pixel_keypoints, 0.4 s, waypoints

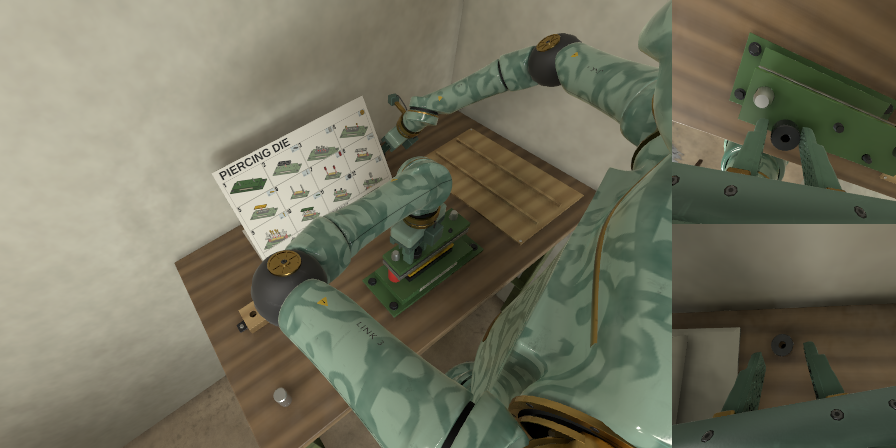R 155 -235 1073, -30 22 93, 69 -62 37, 42. L 166 57 745, 11 60 79, 71 -61 36, 34. Base. Camera 779, -12 -60 -79

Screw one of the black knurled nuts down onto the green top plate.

R569356499543392499556375499 L581486500582536488573541511 B500500500
